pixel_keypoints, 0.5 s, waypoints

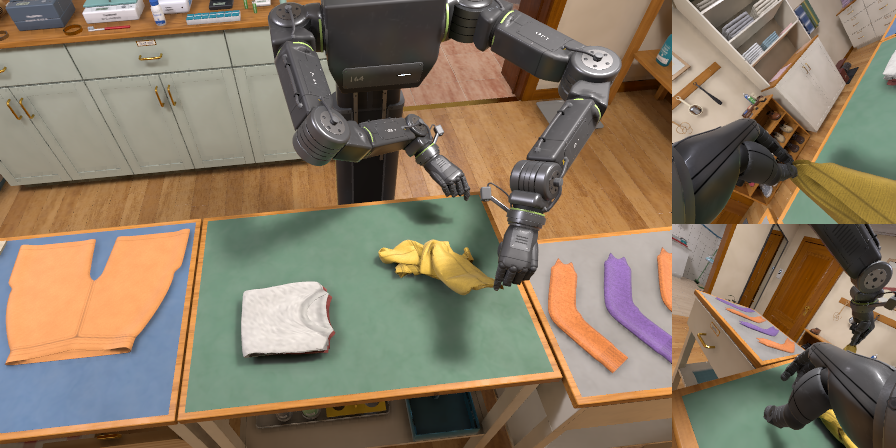R 312 -77 1115, 42 70 57, 48 36 -80, 23, tips 13 14 104, 12 64 105, 5 37 63, -8 34 56, -18 33 50. L 308 111 829, -3 78 63, 34 -58 74, 0, tips 14 -34 105, 15 -46 106, 5 -38 53, -9 -36 47, -18 -35 43. Base. Camera 1695, -4 -64 -77

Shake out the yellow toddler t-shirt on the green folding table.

R591420484601483464610487465t500500500r500500500l500500500 L679514500t500486495i501515494m500500500r501501500l500500500 B500500500
